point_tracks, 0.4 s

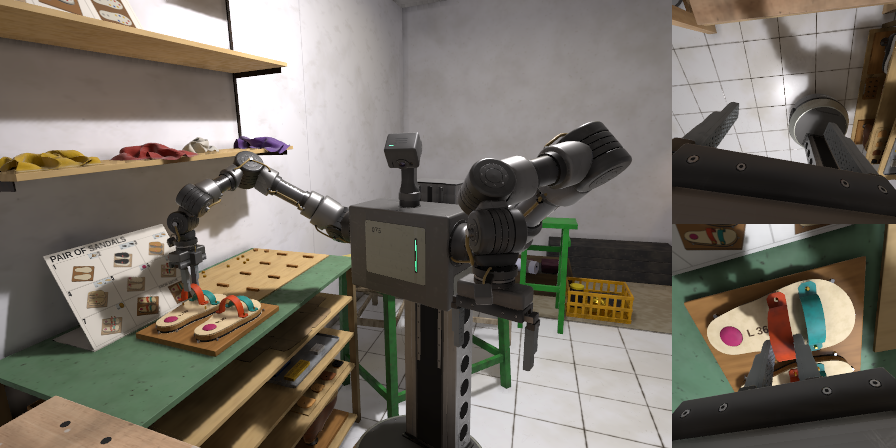R -456 194 1318, 5 98 21, 42 -21 88, 25. L 265 214 712, 5 97 22, -72 -12 68, 110. Base. Camera 568, -5 -97 -22
0: (185.8, 247.9, 1.292)
1: (185.2, 287.0, 1.298)
2: (195.6, 282.1, 1.338)
10: (493.0, 282.2, 0.685)
11: (455.6, 337.1, 0.756)
12: (530.3, 361.7, 0.667)
base: (0.000, 0.000, 0.000)

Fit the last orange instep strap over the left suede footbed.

0: (186.3, 252.1, 1.295)
1: (188.8, 289.6, 1.312)
2: (193.4, 287.4, 1.329)
10: (493.0, 282.2, 0.685)
11: (455.6, 337.1, 0.756)
12: (530.3, 361.8, 0.667)
